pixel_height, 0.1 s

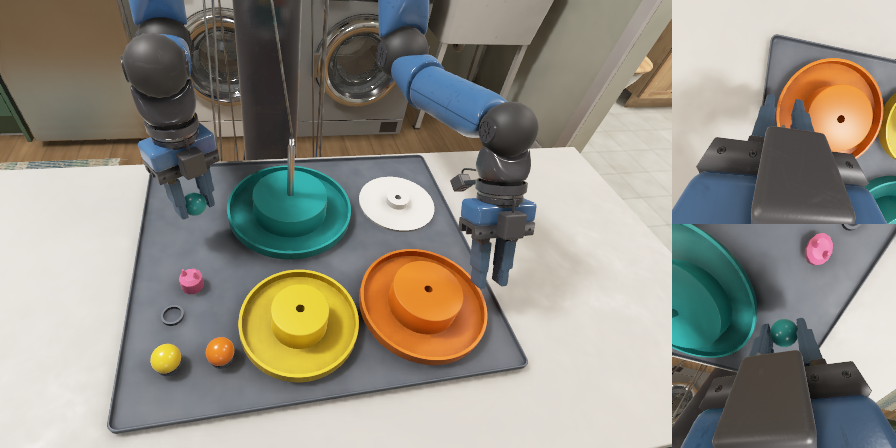R -183 484 470, 7 99 -7, -74 0 -67, 36. L 289 496 366, 9 87 -49, -98 0 -18, 26. Base. Camera 567, 7 73 67, 100 -10 0

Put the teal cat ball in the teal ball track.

R211183082498485498464 L488276071 B500500500
